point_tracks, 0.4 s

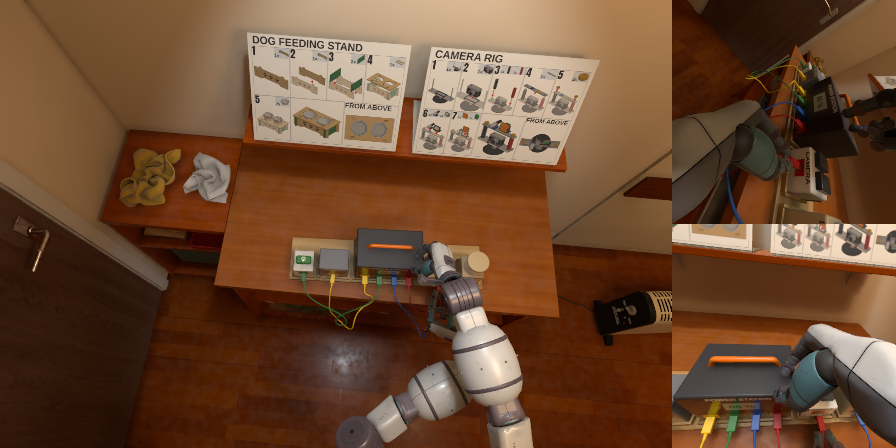R 248 116 1312, -40 20 89, 37 -86 36, 8, tips 22 38 153, 23 78 155, 9 54 93. L 333 233 1397, -2 -87 48, 91 -22 -35, 0, tips 21 -48 153, 27 -67 156, 9 -55 79. Base. Camera 2181, 1 -38 -93
0: (441.0, 255.9, 1.205)
1: (415.1, 265.4, 1.307)
2: (417.8, 257.2, 1.317)
3: (0.022, 0.038, 0.153)
4: (0.023, 0.078, 0.155)
5: (0.009, 0.054, 0.093)
10: (443.3, 331.8, 1.338)
11: (441.0, 294.4, 1.393)
12: (434.9, 295.3, 1.400)
13: (0.021, -0.048, 0.153)
14: (0.027, -0.067, 0.156)
15: (0.009, -0.055, 0.079)
base: (0.000, 0.000, 0.000)

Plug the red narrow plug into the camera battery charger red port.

0: (440.6, 255.8, 1.216)
1: (414.5, 266.7, 1.316)
2: (417.9, 256.8, 1.329)
4: (0.020, 0.091, 0.158)
10: (442.5, 331.6, 1.335)
11: (441.0, 294.5, 1.393)
12: (434.9, 295.5, 1.401)
13: (0.023, -0.066, 0.147)
14: (0.029, -0.047, 0.148)
